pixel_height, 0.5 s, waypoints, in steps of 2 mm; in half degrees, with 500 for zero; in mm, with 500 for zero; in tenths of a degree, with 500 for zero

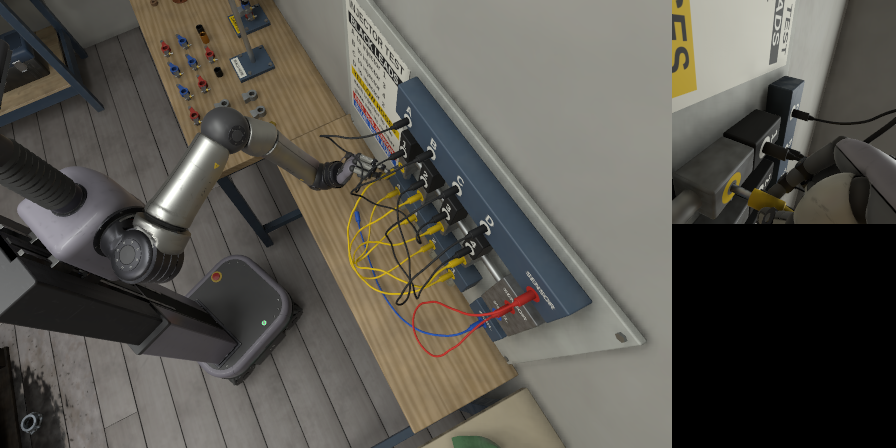R 46 757 432, 92 -3 -40, -3 -100 2, 2, tips 12 29 104, 14 50 105, 6 37 53, -8 37 47. Base. Camera 1819, -8 92 38, 100 8 0

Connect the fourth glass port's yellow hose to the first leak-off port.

R387171532539500519498t505528487i505473485m500500500r499500500 B500500500
